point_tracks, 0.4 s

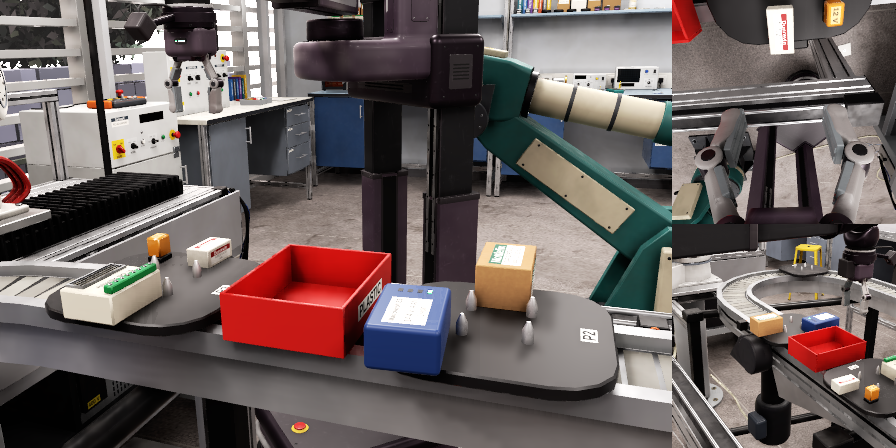R -185 -154 823, 2 96 27, -92 -9 37, 49. Camera 304, -2 -96 -27
0: (187.2, 9.9, 0.791)
1: (216.9, 106.4, 0.811)
2: (173.0, 105.5, 0.836)

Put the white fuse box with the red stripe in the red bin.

0: (190.4, 47.9, 0.804)
1: (219.6, 142.0, 0.823)
2: (176.3, 140.1, 0.849)
